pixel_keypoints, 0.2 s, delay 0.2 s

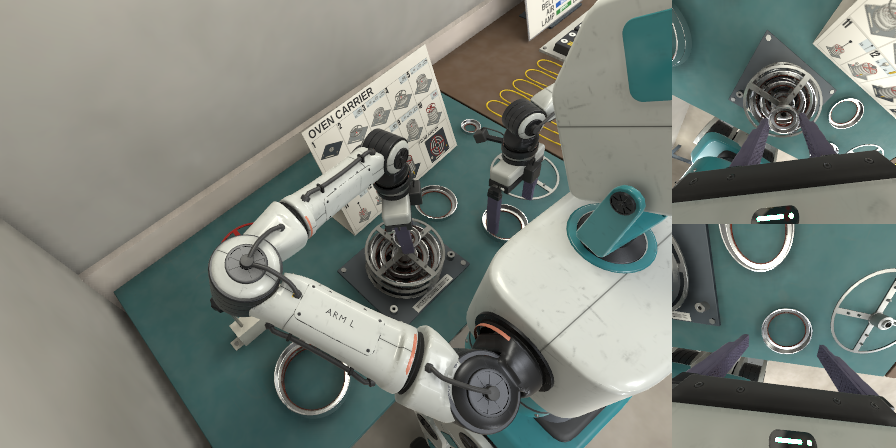R 416 -31 974, 21 66 72, 74 -59 33, 128. L 150 23 861, 28 54 80, 5 -84 55, 56. Base. Camera 895, -8 -55 -83

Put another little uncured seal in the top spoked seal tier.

R676428510652510511689456509 L561470511569499507570539513 B500500500
